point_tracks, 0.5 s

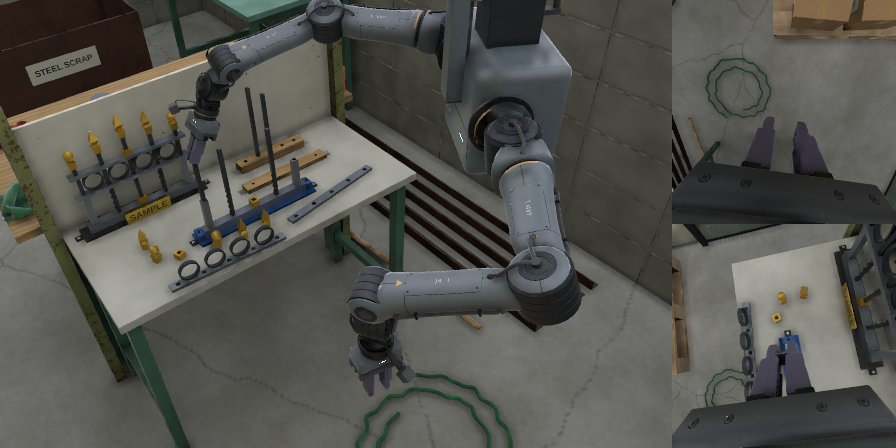R -395 -183 1708, -34 86 39, -59 -51 62, 12. L 83 328 1264, 5 75 66, -89 33 -30, 26. Base. Camera 1260, -5 -75 -66
0: (203.1, 116.6, 1.661)
1: (194.7, 159.3, 1.698)
2: (189.6, 154.2, 1.718)
10: (375.0, 347.3, 1.184)
11: (365.5, 387.9, 1.257)
12: (385.3, 378.6, 1.271)
base: (0.000, 0.000, 0.000)

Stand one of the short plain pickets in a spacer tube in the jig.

0: (205.5, 127.9, 1.684)
1: (196.3, 168.8, 1.724)
2: (193.1, 165.6, 1.737)
10: (374.8, 347.3, 1.184)
11: (365.3, 388.0, 1.257)
12: (385.1, 378.7, 1.271)
